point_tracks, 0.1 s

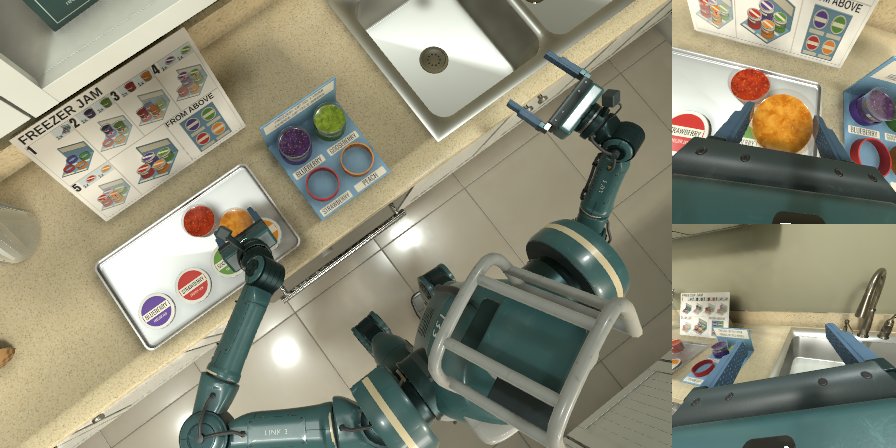R 391 -285 1005, -78 -61 17, 61 -79 -3, 110. L -225 2 1128, -43 -45 78, 80 -58 10, 79. Base. Camera 1239, 0 -16 -99
0: (582.6, 114.8, 0.985)
1: (510.7, 106.4, 1.007)
2: (551.4, 54.3, 1.003)
10: (250.5, 250.3, 1.035)
11: (252.8, 210.8, 1.133)
12: (216.3, 236.7, 1.123)
base: (0.000, 0.000, 0.000)

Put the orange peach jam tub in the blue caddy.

0: (582.8, 114.8, 0.985)
1: (510.9, 106.4, 1.007)
2: (551.5, 54.3, 1.003)
10: (275.6, 241.5, 1.043)
11: (274.3, 204.2, 1.141)
12: (241.4, 227.5, 1.132)
